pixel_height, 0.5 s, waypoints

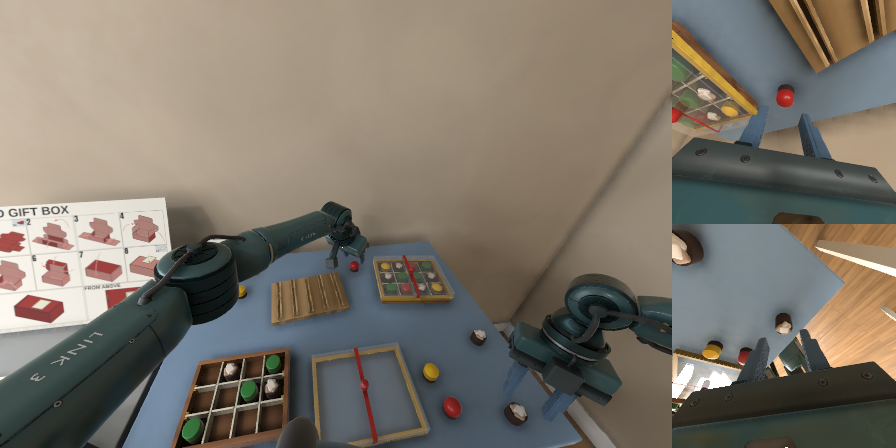R 326 456 153, -16 97 -21, 80 0 -60, 44. L 54 459 517, 27 89 36, -79 -1 61, 44. Base. Camera 520, 0 55 83, 100 0 0

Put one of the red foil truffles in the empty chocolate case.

R527398065501500499500 L353262035 B500500500
